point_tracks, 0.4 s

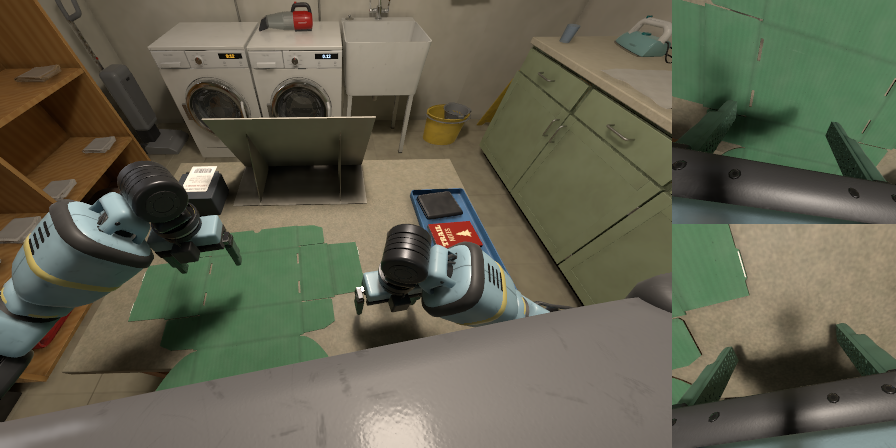R 109 175 547, 0 62 78, 98 -14 11, 110. L -265 82 525, 0 62 78, 98 -14 11, 100. Base. Head -10 52. Camera 576, 0 -62 -78
0: (394.8, 278.2, 0.452)
1: (355.8, 307.8, 0.540)
2: (412.7, 297.5, 0.554)
10: (182.1, 227.4, 0.431)
11: (238.7, 257.6, 0.531)
12: (179.8, 266.3, 0.519)
base: (0.000, 0.000, 0.000)
head: (-0.178, 0.900)

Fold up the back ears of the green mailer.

0: (394.8, 278.4, 0.453)
1: (355.8, 308.0, 0.540)
2: (412.7, 297.7, 0.554)
10: (220.2, 225.4, 0.455)
11: (267.0, 254.7, 0.555)
12: (211.1, 263.0, 0.541)
head: (-0.176, 0.899)
